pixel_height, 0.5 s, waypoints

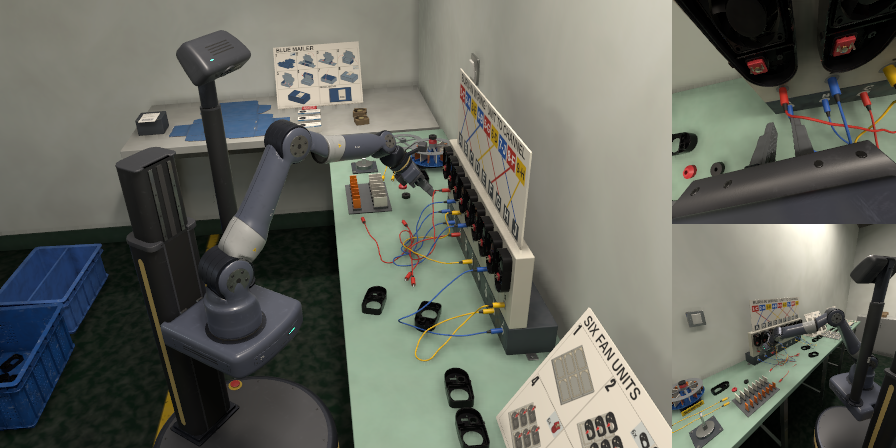R 233 838 1655, 65 75 11, 16 0 -99, 23. Base. Camera 956, -3 49 87, 100 6 0

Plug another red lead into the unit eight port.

R405176161499438501500
